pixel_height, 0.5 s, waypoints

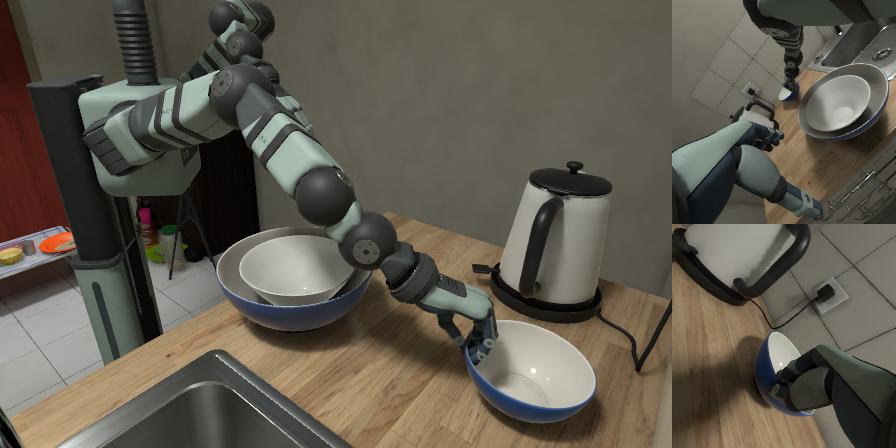R 173 379 423, 24 97 -9, 96 -25 -13, 0, tips 14 33 104, 18 44 106, 5 41 104, -11 40 102. L -101 213 792, 5 100 -7, -76 9 64, 81, tips 12 11 103, 18 -89 104, 4 -89 105, -11 -90 102. Camera 443, 0 43 90, 100 0 0

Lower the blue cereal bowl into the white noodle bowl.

R473287151500494499501t502530484i498478489m499493497r501494497 L282145230500500500499t500499500i500500500m500500500r500500500
